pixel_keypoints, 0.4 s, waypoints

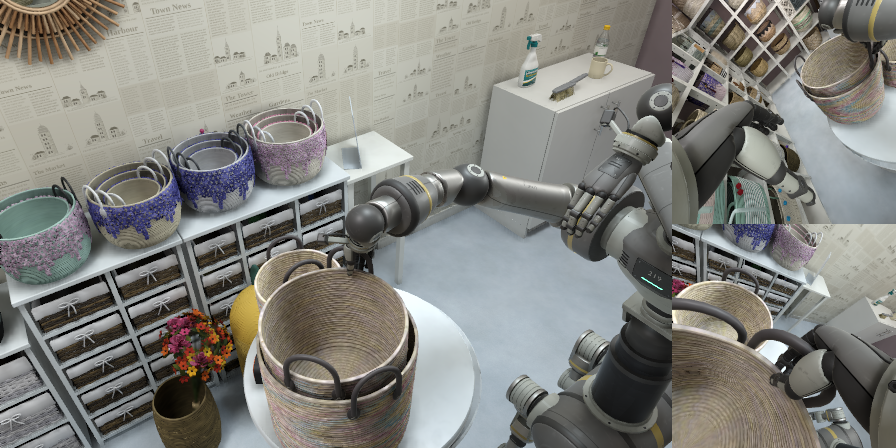R 32 100 1140, -7 86 51, 3 -51 86, 1, tips 14 31 103, 18 46 105, 3 44 104, -10 39 102, -23 41 91. L 427 -14 878, 3 79 62, 84 -36 41, 81, tips 13 10 103, 18 -89 104, 3 -90 105, -11 -90 102, -24 -88 86. Camera 1935, -3 -79 -61

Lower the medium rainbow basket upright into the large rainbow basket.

R519488496514562496514556491t501526487i498479489m501492496r501495498l500500500 L769394500
